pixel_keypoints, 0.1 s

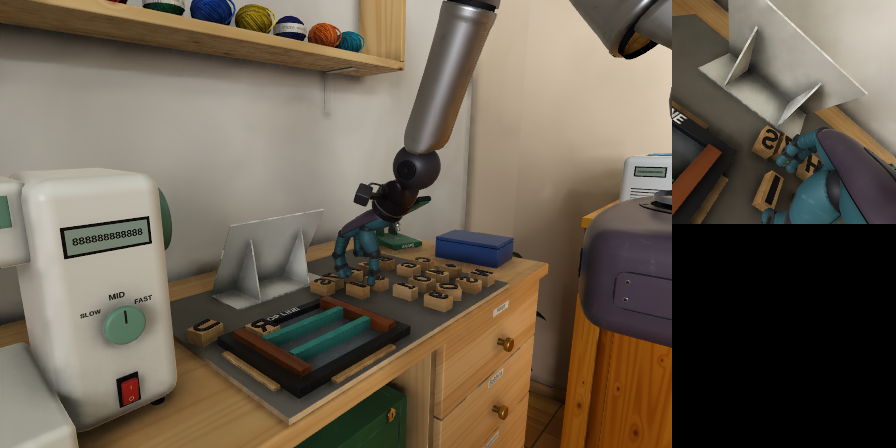R 41 96 775, 1 98 21, -72 -14 68, 49, tips 15 15 125, 24 79 126, 7 79 126, -10 40 66, -21 40 60. Base. Camera 1062, -1 -98 -20

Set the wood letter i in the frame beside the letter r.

R521490503535589501506576506t500500500i500500500m500499500r500500500l501500499 B500500500
